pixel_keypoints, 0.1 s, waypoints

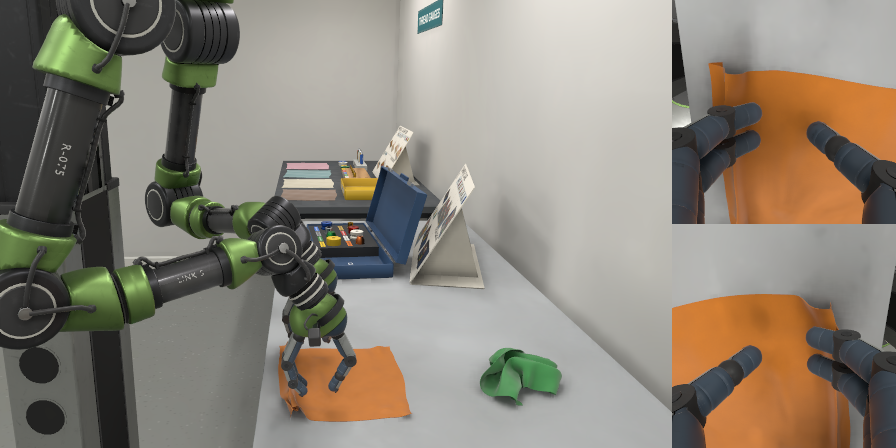R -29 258 968, -1 97 24, -100 0 -5, 33, tips 0 -26 145, 12 25 146, -12 25 146. L -44 214 1146, -1 97 24, 100 -1 7, 34, tips 0 26 146, 12 -25 147, -12 -25 146. Base. Camera 1351, 1 -97 -24

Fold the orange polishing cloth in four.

R492641503509744503474743504t500500500i500501500 L487584502501670502473672501t500500500i500500500m500500500 B500500500
